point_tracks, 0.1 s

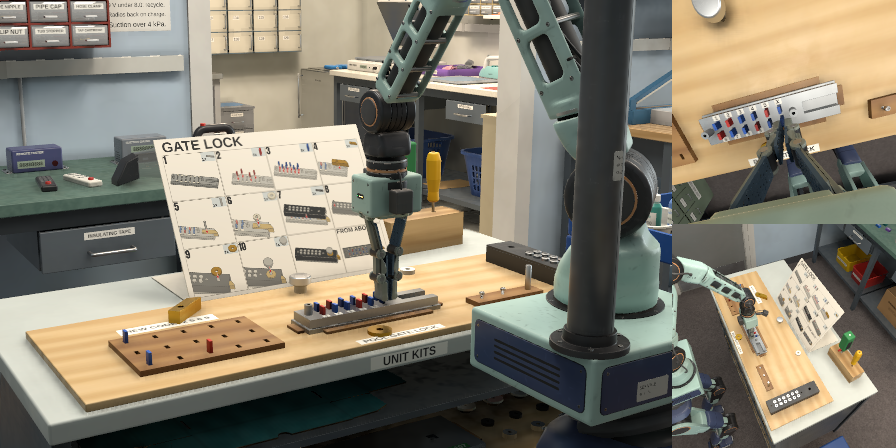R 79 100 1545, 0 97 23, 86 -12 49, 4. Base. Camera 1395, 0 -97 -23
0: (385.4, 212.2, 1.518)
1: (378.5, 287.1, 1.539)
2: (391.0, 284.9, 1.551)
base: (0.000, 0.000, 0.000)

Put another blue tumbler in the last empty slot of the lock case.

0: (385.6, 215.9, 1.519)
1: (379.5, 290.6, 1.542)
2: (390.0, 288.7, 1.552)
